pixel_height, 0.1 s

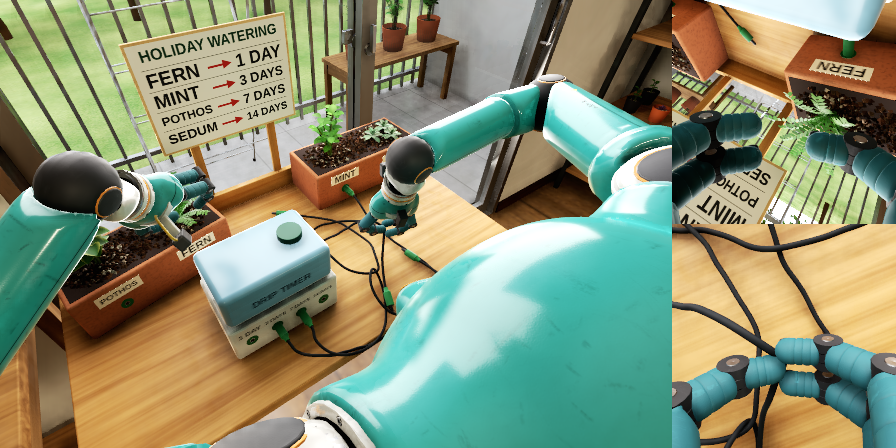R 87 546 542, -7 95 31, 97 -1 23, 0, tips 0 -8 130, 12 3 131, -12 4 130. L -251 391 448, 2 72 69, -78 45 -44, 26, tips 0 22 130, 12 -21 130, -12 -21 130. Base. Camera 616, -2 70 72, 100 2 0

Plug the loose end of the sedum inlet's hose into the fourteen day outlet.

R377217076513507502500t500516488i500488492m500488492 L185207224500500500501t500500500i500500500m500500500 B500500500
